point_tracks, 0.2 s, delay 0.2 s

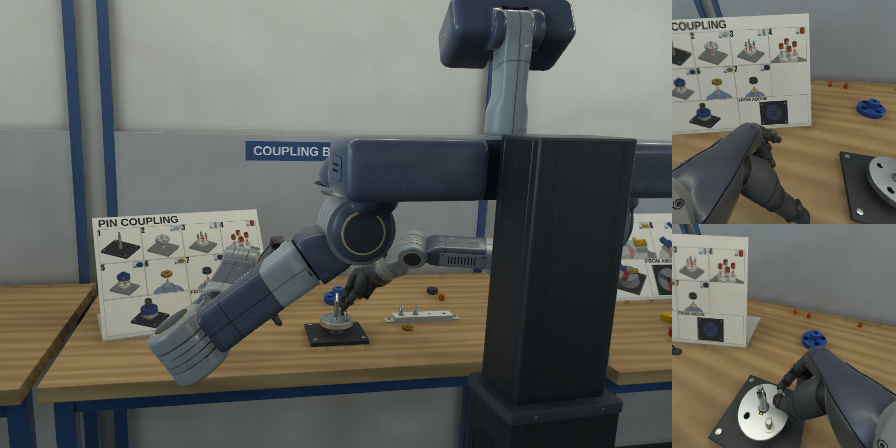R 20 196 1400, -56 83 4, -23 -21 95, 0, tips 15 36 125, 16 55 126, 7 45 65, -10 42 57, -22 41 52. L -169 207 1311, 39 76 52, 65 17 -74, 71, tips 15 12 123, 15 -105 124, 6 -43 74, -10 -40 66, -21 -39 59. Base. Camera 548, 3 -98 -20
0: (370.7, 262.4, 1.395)
1: (344.2, 303.9, 1.391)
2: (342.2, 301.1, 1.410)
3: (0.015, 0.036, 0.125)
4: (0.016, 0.055, 0.126)
5: (0.007, 0.045, 0.065)
6: (-0.010, 0.042, 0.057)
7: (-0.022, 0.041, 0.052)
10: (236.7, 275.8, 1.249)
11: (273.1, 318.5, 1.277)
12: (251.3, 307.2, 1.345)
13: (0.015, 0.012, 0.123)
14: (0.015, -0.105, 0.124)
15: (0.006, -0.043, 0.074)
16: (-0.010, -0.040, 0.066)
17: (-0.021, -0.039, 0.059)
base: (0.000, 0.000, 0.000)

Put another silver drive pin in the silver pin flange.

0: (370.7, 264.6, 1.396)
1: (344.5, 306.4, 1.390)
2: (342.0, 303.0, 1.413)
3: (0.015, 0.032, 0.125)
4: (0.016, 0.060, 0.126)
5: (0.007, 0.044, 0.065)
7: (-0.021, 0.041, 0.052)
10: (236.8, 275.7, 1.249)
11: (269.1, 316.4, 1.289)
12: (255.1, 309.1, 1.333)
13: (0.015, -0.012, 0.124)
14: (0.014, -0.082, 0.125)
